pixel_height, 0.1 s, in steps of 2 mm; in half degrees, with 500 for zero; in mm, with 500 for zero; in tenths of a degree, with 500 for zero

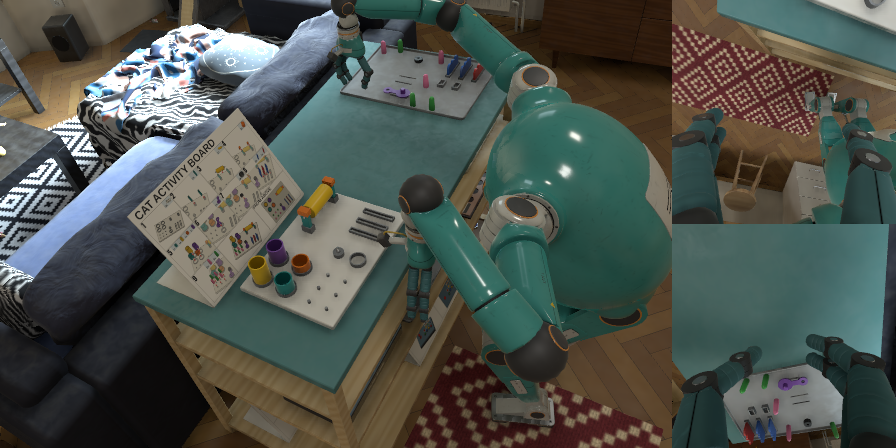R -81 944 1456, 0 100 0, -75 0 66, 48, tips 0 -33 145, 12 32 146, -12 32 146. L 41 916 693, 0 100 0, 30 0 95, 126, tips 0 75 145, 12 -74 147, -12 -74 147. Base. Camera 1923, -11 72 69, 99 14 0

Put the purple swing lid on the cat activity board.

R362072493500509500501i500500500m500500500 L424282504 B500500500
